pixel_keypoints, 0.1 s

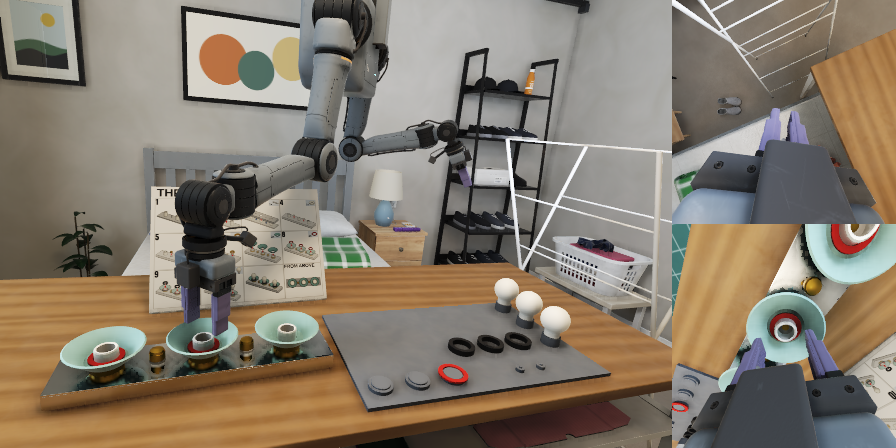R -227 167 662, -8 96 25, -87 -19 45, 58. L 492 -155 1422, 43 87 24, -29 38 -88, 14. Base. Camera 446, 8 -96 -26

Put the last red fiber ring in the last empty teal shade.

R388540497405647498371627495 B500500500
